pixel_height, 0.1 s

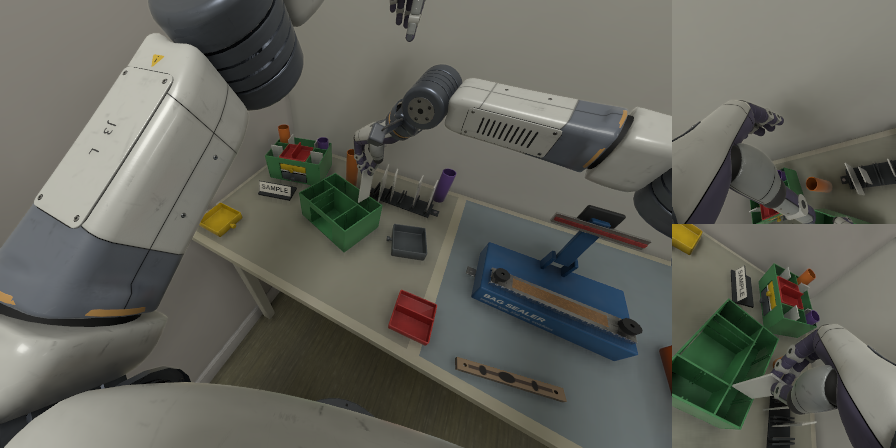R 77 344 476, 5 100 8, -66 -3 75, 0, tips 15 40 124, 23 54 125, 6 54 125, -10 43 55, -22 42 51. L 142 94 576, 0 100 0, -24 0 -97, 96, tips 15 12 123, 21 -106 124, 4 -106 125, -13 -107 122, -28 -104 102. Base. Head 14 49. Camera 533, 0 75 66, 100 0 0

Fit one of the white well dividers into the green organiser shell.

R368170184t502514495i499493497m500494497r500500500l500500500 L411025439 B500500500 E500500
